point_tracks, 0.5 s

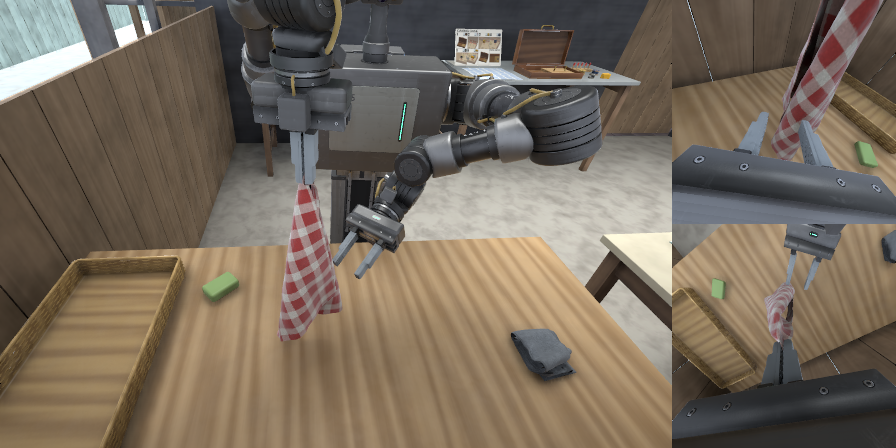R -42 -70 460, -3 79 61, 98 15 -15, 2. L 25 81 652, -58 75 -32, -78 -40 48, 43. Base. Camera 683, 3 -79 -61
0: (301.6, 80.0, 0.387)
1: (297.0, 171.1, 0.461)
2: (312.4, 173.0, 0.458)
10: (380.8, 218.2, 0.690)
11: (335.2, 257.1, 0.667)
12: (361.3, 272.0, 0.637)
base: (0.000, 0.000, 0.000)

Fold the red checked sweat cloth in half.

0: (300.0, 80.0, 0.388)
1: (296.4, 171.1, 0.462)
2: (310.4, 172.9, 0.459)
10: (380.3, 218.1, 0.690)
11: (334.8, 257.1, 0.667)
12: (361.0, 271.9, 0.637)
